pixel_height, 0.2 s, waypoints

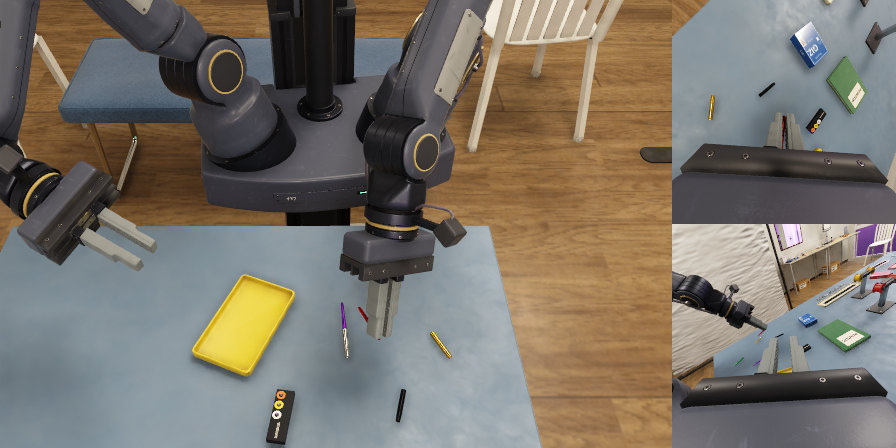R -226 537 470, 87 23 -44, -48 22 -85, 16. L 55 645 442, -9 84 -53, -80 -38 -46, 5. Camera 750, 0 72 69, 100 0 0

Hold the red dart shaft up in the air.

R192252209526509495500 L375317124502479518495
